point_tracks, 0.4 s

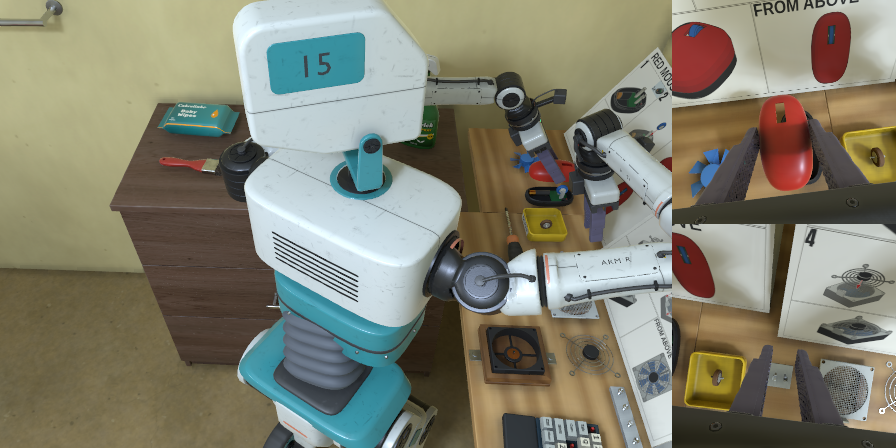R 528 11 1171, 28 67 69, -4 72 -69, 28. L 514 -131 1340, 59 57 57, -3 72 -69, 59. Base. Camera 969, -2 -69 -72
0: (594.5, 186.3, 1.088)
1: (589.3, 219.8, 1.187)
2: (595.6, 236.8, 1.154)
10: (533.9, 133.4, 1.271)
11: (558.1, 178.3, 1.312)
12: (550.1, 156.2, 1.367)
base: (0.000, 0.000, 0.000)

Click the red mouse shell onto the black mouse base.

0: (594.6, 186.3, 1.088)
1: (589.3, 219.8, 1.187)
2: (595.6, 236.8, 1.154)
10: (532.7, 149.4, 1.282)
11: (555.7, 192.2, 1.327)
12: (549.2, 172.4, 1.374)
